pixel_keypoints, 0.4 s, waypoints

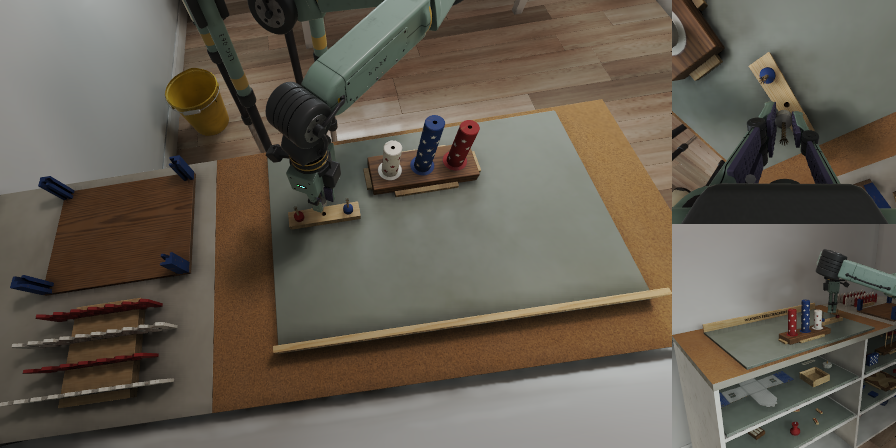R -31 -51 670, 8 40 91, -40 85 -34, 20. Base. Camera 682, -8 -39 -92

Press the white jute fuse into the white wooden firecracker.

R491341389500398406494417410
